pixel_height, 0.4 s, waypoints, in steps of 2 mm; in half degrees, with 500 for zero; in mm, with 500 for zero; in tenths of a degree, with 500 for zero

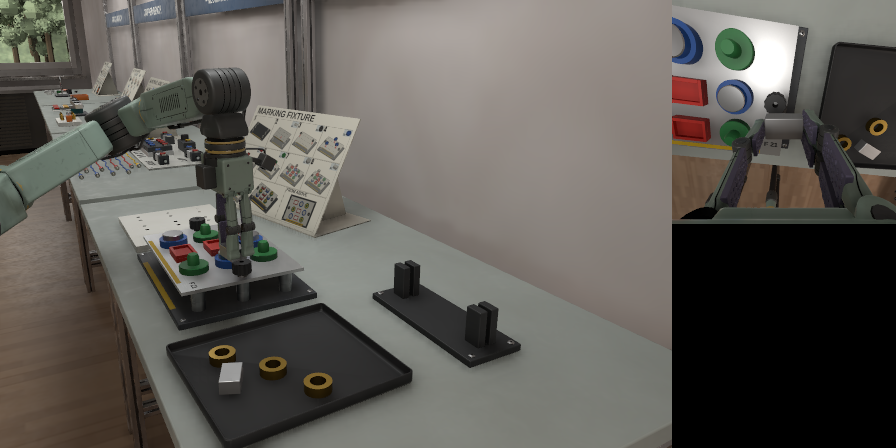R -174 319 880, 1 100 0, 59 -1 -81, 45. Base. Camera 1305, 0 31 95, 100 0 0

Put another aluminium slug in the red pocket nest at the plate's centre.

R219224492500510500489 B500500500
